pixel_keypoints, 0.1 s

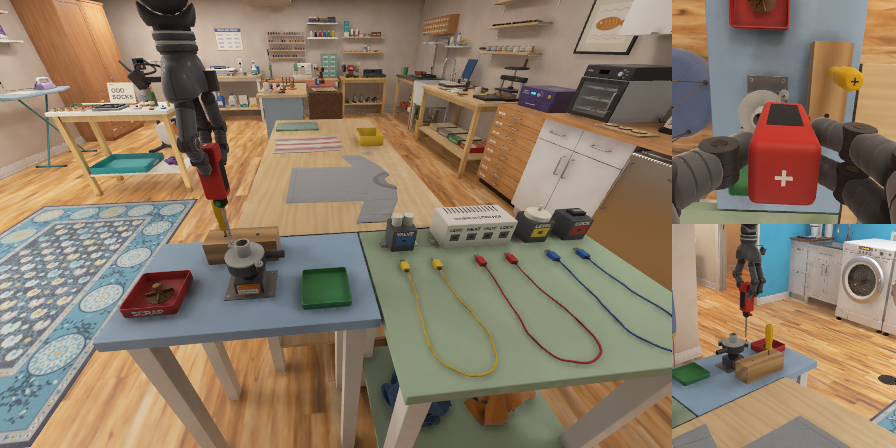R -250 -126 525, 1 83 56, -8 -55 83, 35, tips 0 -30 175, 15 28 178, -15 28 178. Base. Camera 501, 0 -83 -56

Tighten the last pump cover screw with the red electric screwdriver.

R353309510369413521375402497t500532487i500474490m500474490 B500500500
